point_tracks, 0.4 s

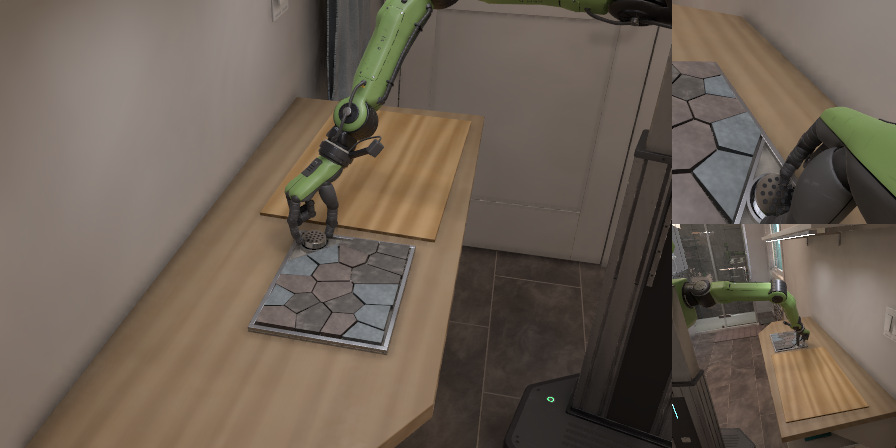R -42 19 1304, 7 93 35, -92 19 -34, 27, tips 15 17 124, 15 73 126, 7 45 63, -10 43 56. Base. Camera 732, 1 -85 -53
0: (306.7, 169.8, 1.262)
1: (323.9, 230.9, 1.312)
2: (299.8, 236.0, 1.296)
3: (0.015, 0.017, 0.124)
4: (0.015, 0.073, 0.126)
5: (0.007, 0.045, 0.063)
6: (-0.010, 0.043, 0.056)
base: (0.000, 0.000, 0.000)

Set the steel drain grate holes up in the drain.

0: (306.5, 170.0, 1.262)
1: (325.3, 230.8, 1.313)
2: (298.1, 236.5, 1.295)
3: (0.015, 0.014, 0.124)
4: (0.015, 0.080, 0.125)
5: (0.007, 0.044, 0.069)
6: (-0.010, 0.042, 0.061)
